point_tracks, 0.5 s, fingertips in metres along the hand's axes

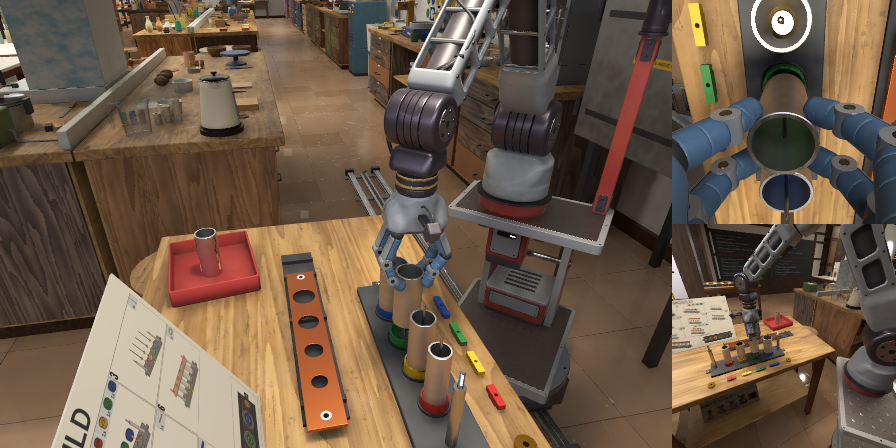R 118 81 715, 2 88 48, -98 10 -14, 25, tips 19 -21 146, 18 20 146, -18 21 146, -18 -22 146. Base. Camera 572, -2 -87 -48
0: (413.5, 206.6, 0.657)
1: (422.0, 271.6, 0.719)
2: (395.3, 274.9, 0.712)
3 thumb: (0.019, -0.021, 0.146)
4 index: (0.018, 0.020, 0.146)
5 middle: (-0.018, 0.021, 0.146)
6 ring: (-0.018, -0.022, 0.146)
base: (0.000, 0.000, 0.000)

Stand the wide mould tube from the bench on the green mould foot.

0: (412.3, 218.2, 0.668)
1: (416.5, 282.0, 0.728)
2: (398.7, 284.2, 0.723)
3 thumb: (0.018, -0.010, 0.143)
4 index: (0.018, 0.005, 0.141)
5 middle: (-0.018, 0.006, 0.141)
6 ring: (-0.018, -0.008, 0.142)
